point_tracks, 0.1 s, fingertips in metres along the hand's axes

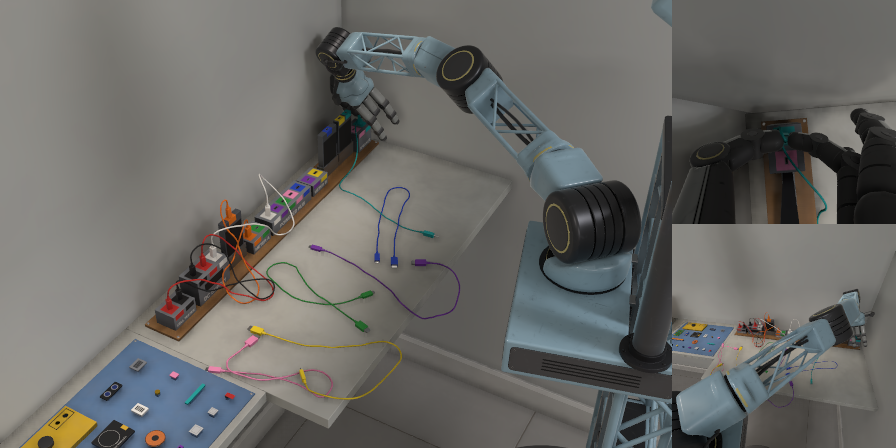R 67 -303 2639, 24 51 83, 79 40 -47, 4, tips 0 -12 158, 30 95 176, 0 14 160, -30 95 176. Base. Camera 2290, -2 -79 -61
0: (349.4, 86.7, 2.540)
1: (355.9, 112.4, 2.645)
2: (362.7, 115.4, 2.634)
3 thumb: (0.000, -0.012, 0.158)
4 index: (0.030, 0.095, 0.176)
5 middle: (0.000, 0.014, 0.160)
6 ring: (-0.030, 0.095, 0.176)
base: (0.000, 0.000, 0.000)

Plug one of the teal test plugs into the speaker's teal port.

0: (349.6, 92.9, 2.551)
1: (356.7, 118.7, 2.655)
2: (362.4, 121.1, 2.645)
3 thumb: (0.000, 0.009, 0.142)
5 middle: (0.000, -0.020, 0.135)
6 ring: (-0.030, 0.094, 0.176)
